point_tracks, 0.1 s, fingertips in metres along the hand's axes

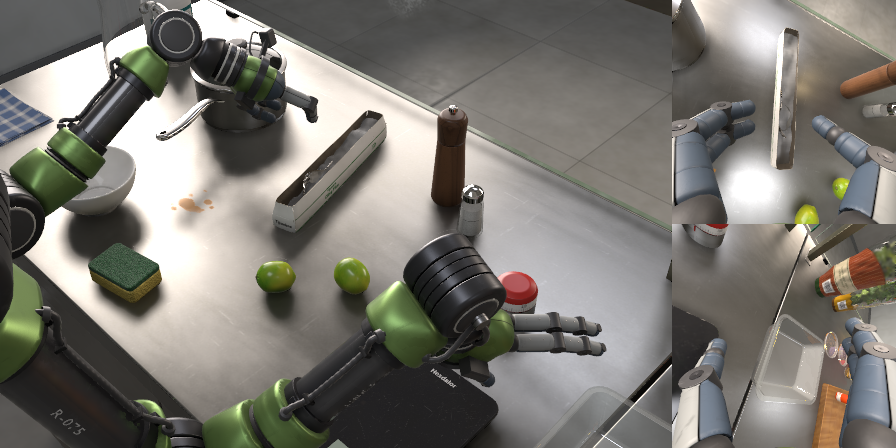R 227 153 991, 74 30 61, 67 -41 -62, 126, tips 0 -75 146, 12 74 147, -12 74 147. L -68 -173 1381, 46 34 82, 82 18 -54, 59, tips 0 39 137, 12 -37 138, -12 -38 138. Camera 916, -3 -76 -65
0: (466.4, 334.2, 0.918)
1: (484.3, 377.0, 1.036)
2: (589.3, 336.9, 0.946)
3 thumb: (0.000, -0.075, 0.146)
4 index: (0.012, 0.074, 0.147)
5 middle: (-0.012, 0.074, 0.147)
10: (251.0, 77.5, 1.283)
11: (312.1, 116.7, 1.360)
12: (272.2, 111.3, 1.402)
13 thumb: (0.000, 0.039, 0.137)
14 index: (0.012, -0.037, 0.138)
15 middle: (-0.012, -0.038, 0.138)

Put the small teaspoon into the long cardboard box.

0: (466.7, 334.3, 0.919)
1: (484.5, 377.1, 1.036)
2: (589.5, 337.0, 0.946)
10: (227.0, 80.0, 1.266)
11: (295.2, 115.9, 1.336)
12: (256.7, 113.2, 1.384)
13 thumb: (0.000, 0.038, 0.137)
